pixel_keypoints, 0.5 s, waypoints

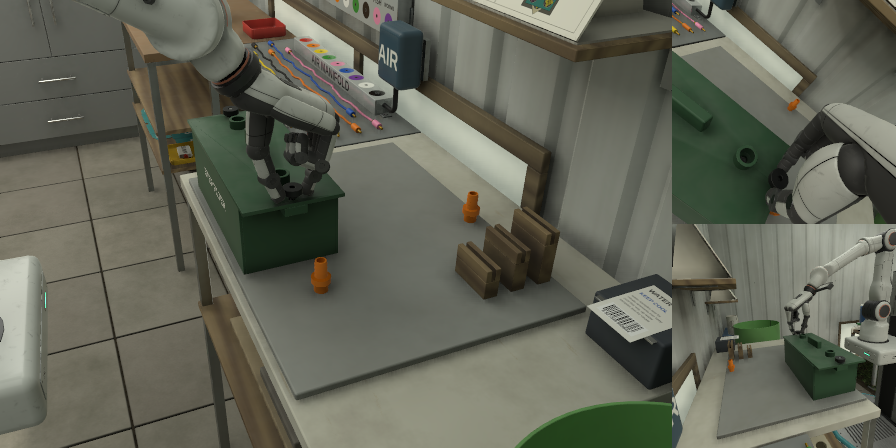R -63 -55 953, -1 85 52, 88 -24 41, 12, tips 21 44 177, 22 90 178, 9 64 90, -14 60 80, -31 59 73. Base. Camera 612, 0 -85 -52

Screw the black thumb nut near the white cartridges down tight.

R454325500448445502464440499t479506500i520495500m500499505r500499506l501499504 B500500500
